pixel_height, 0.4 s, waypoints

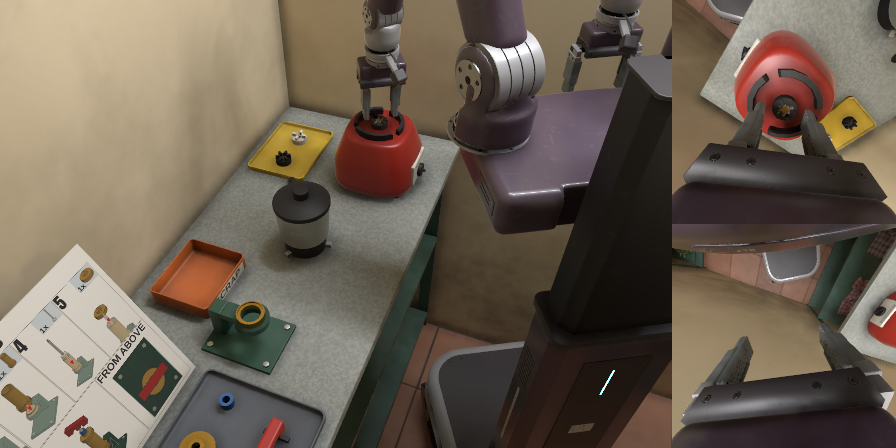R 476 619 981, 0 100 0, -99 0 -12, 94. L 70 722 1071, -1 100 1, -99 0 -15, 52. Base. Camera 899, -2 71 71, 100 4 0

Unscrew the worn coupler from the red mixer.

R593084280500500500500 L379119151500500500497 B500500500
